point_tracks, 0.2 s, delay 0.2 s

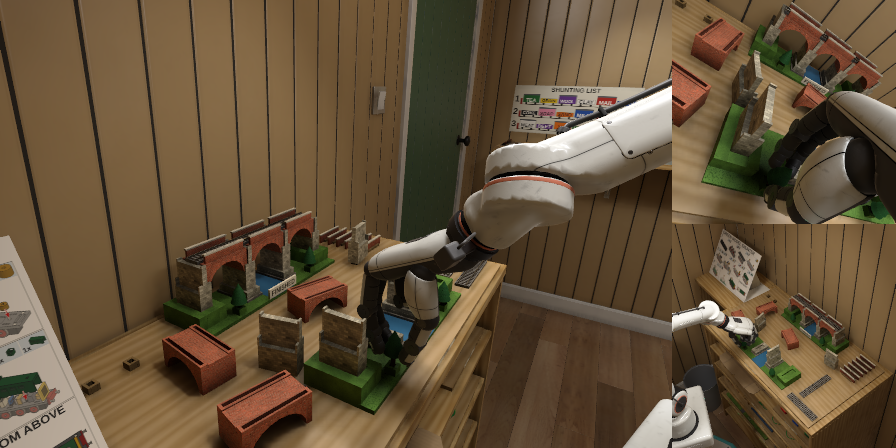R 85 173 609, -4 94 33, -68 -26 68, 20, tips 22 46 177, 34 87 178, 9 87 178, -14 61 80, -31 59 72. Base. Camera 417, 2 -95 -32
0: (402.1, 267.4, 0.570)
1: (405.4, 350.5, 0.596)
2: (383.9, 337.7, 0.623)
3: (0.022, 0.046, 0.177)
4: (0.034, 0.087, 0.178)
5: (0.009, 0.087, 0.178)
6: (-0.014, 0.061, 0.080)
7: (-0.031, 0.059, 0.072)
base: (0.000, 0.000, 0.000)

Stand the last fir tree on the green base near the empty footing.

0: (401.6, 272.8, 0.572)
1: (400.8, 352.8, 0.603)
2: (387.3, 344.6, 0.620)
3: (0.023, 0.056, 0.175)
4: (0.033, 0.081, 0.176)
5: (0.009, 0.082, 0.176)
6: (-0.015, 0.060, 0.080)
7: (-0.030, 0.058, 0.073)
